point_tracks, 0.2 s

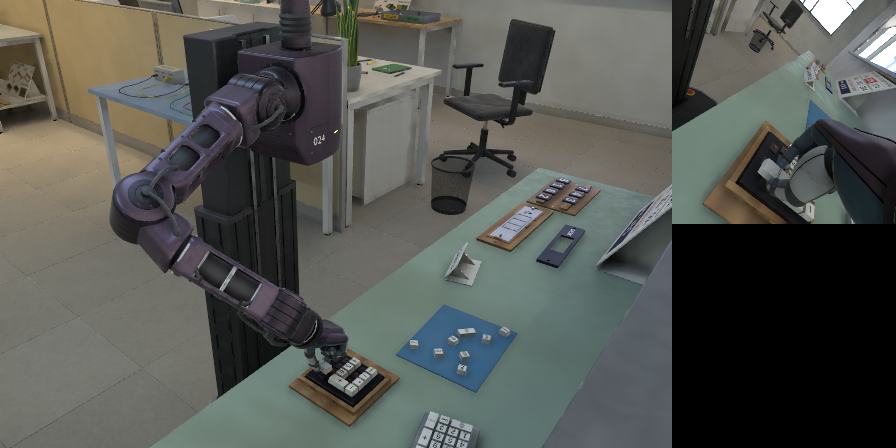R -24 249 1002, 2 87 49, 66 -38 65, 5, tips 13 26 104, 13 51 105, 5 36 59, -9 34 52, -18 34 47. Base. Camera 1502, 1 -88 -47
0: (319.3, 307.9, 0.944)
1: (316.8, 364.7, 0.994)
2: (326.2, 357.2, 1.011)
3: (0.013, 0.026, 0.104)
4: (0.013, 0.051, 0.105)
5: (0.005, 0.036, 0.059)
6: (-0.009, 0.034, 0.052)
7: (-0.018, 0.034, 0.047)
base: (0.000, 0.000, 0.000)

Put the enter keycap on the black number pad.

0: (319.9, 311.6, 0.946)
1: (318.3, 367.3, 0.998)
2: (325.7, 361.3, 1.011)
3: (0.013, 0.030, 0.103)
4: (0.014, 0.048, 0.104)
